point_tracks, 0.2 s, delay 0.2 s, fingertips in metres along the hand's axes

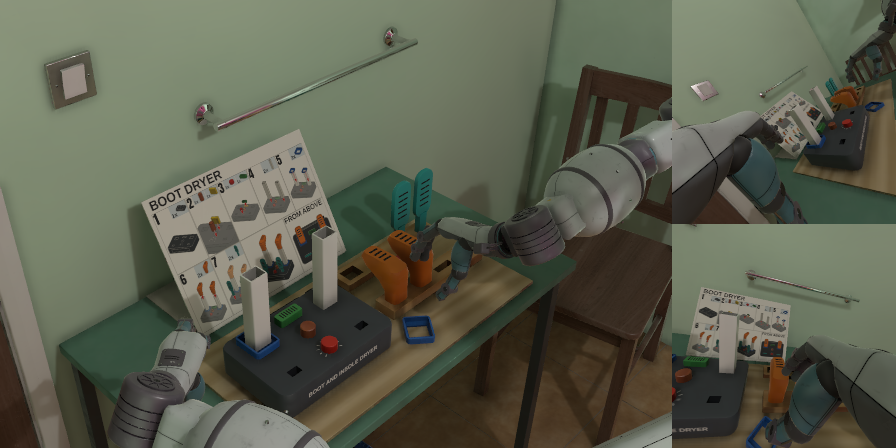R 184 93 1639, -43 71 57, -38 -71 60, 79, tips 22 8 153, 30 108 155, 6 108 154. L -221 250 1331, 0 50 87, 0 87 -50, 119, tips 22 14 152, 30 -130 154, 6 -130 154. Base. Camera 1183, 0 -82 -58
0: (462.5, 227.5, 1.571)
1: (442.4, 290.6, 1.609)
2: (419.4, 252.5, 1.668)
3 thumb: (0.022, 0.008, 0.153)
4 index: (0.030, 0.108, 0.155)
5 middle: (0.006, 0.108, 0.154)
10: (182.6, 354.8, 1.227)
11: (190.3, 426.6, 1.296)
12: (197.8, 341.4, 1.366)
13 thumb: (0.022, 0.014, 0.152)
14 index: (0.030, -0.130, 0.154)
15 middle: (0.006, -0.130, 0.154)
base: (0.000, 0.000, 0.000)

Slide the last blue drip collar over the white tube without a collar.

0: (464.7, 259.2, 1.620)
1: (437.9, 319.0, 1.649)
2: (426.1, 282.5, 1.721)
3 thumb: (0.022, 0.009, 0.154)
4 index: (0.030, 0.107, 0.155)
10: (182.4, 354.9, 1.227)
11: (190.1, 426.7, 1.297)
12: (197.6, 341.4, 1.366)
